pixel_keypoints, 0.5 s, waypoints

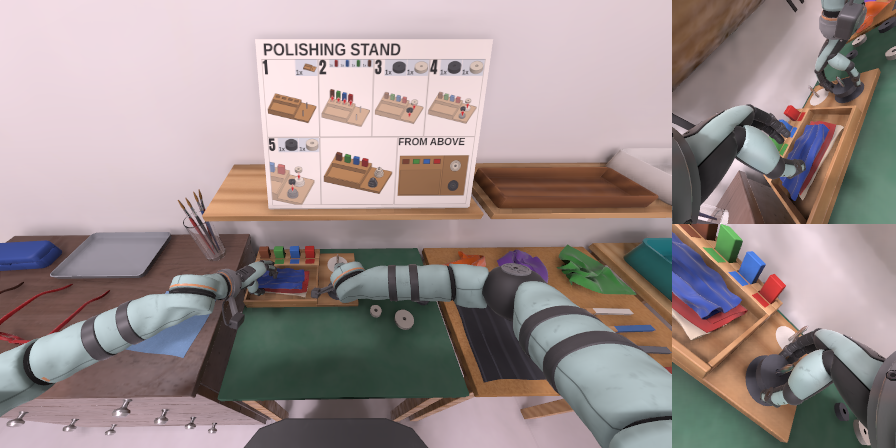R 7 184 675, -7 72 69, -1 -70 72, 45, tips 12 8 105, 18 66 105, 3 66 105. L -180 155 591, 13 54 83, -48 77 -43, 36, tips 13 -15 105, 18 -63 105, 3 -64 105. Base. Head 0 37. Camera 641, 0 -72 -70

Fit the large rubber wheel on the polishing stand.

R505557511501603518501581501t501517498i499489498m500493499 L410560500t500501500i500500500m500500500 B500500500
